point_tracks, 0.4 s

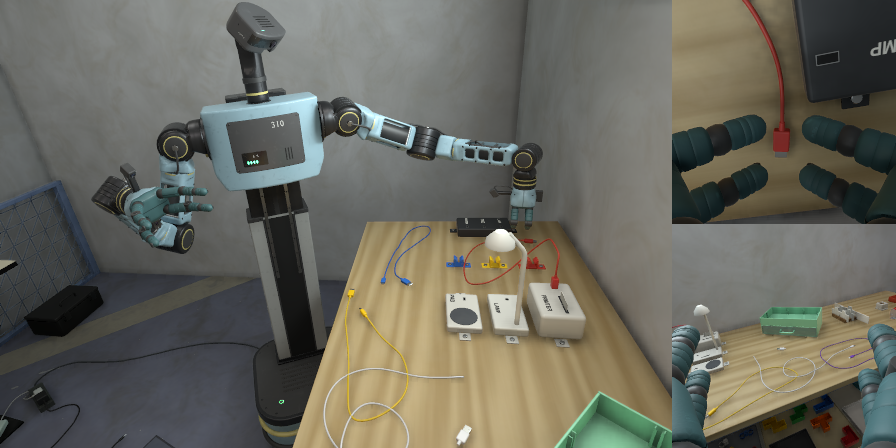R -303 -16 748, 84 21 -50, -53 51 -68, 112, tips 19 -66 131, 19 66 131, -19 66 131, -19 -66 131. L 552 14 1168, 11 90 42, 40 -43 81, 20, tips 19 18 109, 19 -18 109, -19 -18 109, -19 18 109. Base. Camera 617, -11 -90 -43
0: (140.3, 203.3, 0.808)
1: (203.2, 198.6, 0.792)
2: (147.9, 232.8, 0.703)
3: (0.019, -0.066, 0.131)
4: (0.019, 0.066, 0.131)
5: (-0.019, 0.066, 0.131)
6: (-0.019, -0.066, 0.131)
10: (522.8, 190.1, 1.118)
11: (519.2, 224.7, 1.184)
12: (518.9, 230.5, 1.152)
13: (0.019, 0.018, 0.109)
14: (0.019, -0.018, 0.109)
15: (-0.019, -0.018, 0.109)
16: (-0.019, 0.018, 0.109)
base: (0.000, 0.000, 0.000)

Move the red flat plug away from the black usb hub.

0: (140.3, 203.4, 0.808)
1: (203.2, 198.6, 0.792)
2: (147.9, 232.8, 0.703)
10: (524.5, 192.0, 1.117)
11: (520.8, 226.5, 1.184)
12: (520.6, 232.3, 1.152)
13: (0.019, 0.019, 0.109)
